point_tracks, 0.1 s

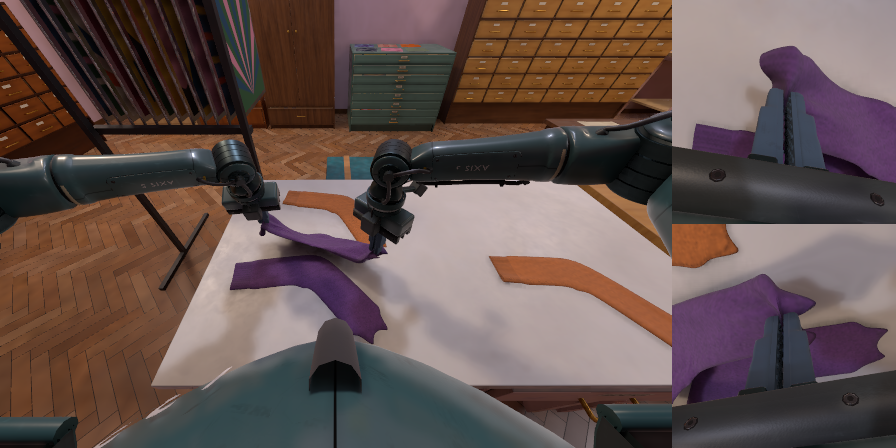R 90 51 506, 0 71 70, 68 51 -52, 2. L -186 -15 572, -5 42 90, 99 -11 11, 4. Base. Head 0 45. Camera 1295, 0 -71 -71
0: (382.8, 205.1, 0.422)
1: (371.0, 243.0, 0.512)
2: (378.7, 248.6, 0.500)
10: (248.4, 191.1, 0.464)
11: (267.1, 216.6, 0.574)
12: (257.5, 217.6, 0.571)
base: (0.000, 0.000, 0.000)
head: (-0.002, 0.787)

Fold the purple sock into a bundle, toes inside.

0: (378.8, 227.3, 0.388)
1: (366.8, 263.7, 0.478)
2: (375.5, 270.9, 0.465)
10: (234.8, 207.1, 0.434)
11: (258.0, 231.9, 0.543)
12: (247.3, 233.0, 0.540)
